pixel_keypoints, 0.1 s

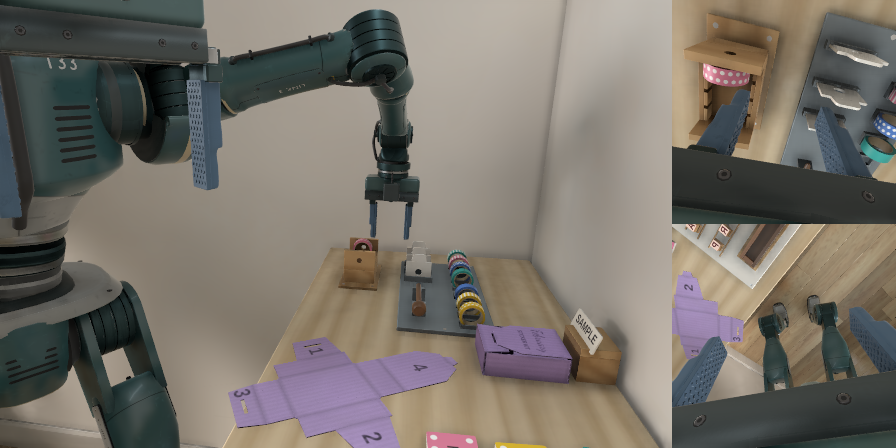R -138 -27 295, -2 96 27, -72 18 -67, 110. L 116 18 1006, -2 96 26, 99 6 -15, 59. Base. Camera 1186, 2 -96 -27

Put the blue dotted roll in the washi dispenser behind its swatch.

R260131500 L580432483595516485558513485 B500500500
